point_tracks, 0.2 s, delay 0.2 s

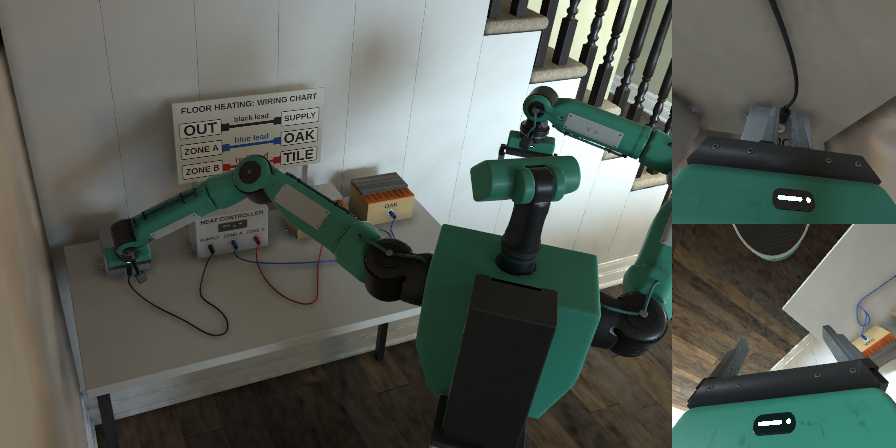R 474 -113 1705, -6 83 56, -96 -21 20, 110. L -573 128 1850, -24 46 86, -92 18 -35, 14. Base. Camera 1226, 6 -83 -56
0: (531.4, 136.2, 1.638)
1: (546.9, 183.5, 1.692)
2: (495.2, 173.7, 1.718)
10: (126.8, 250.8, 1.748)
11: (121.7, 270.3, 1.844)
12: (134.2, 267.9, 1.856)
base: (0.000, 0.000, 0.000)

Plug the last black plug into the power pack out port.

0: (531.4, 136.3, 1.638)
1: (546.9, 183.5, 1.692)
2: (495.2, 173.7, 1.718)
10: (125.2, 244.8, 1.768)
11: (122.7, 263.9, 1.867)
12: (130.1, 262.5, 1.874)
base: (0.000, 0.000, 0.001)
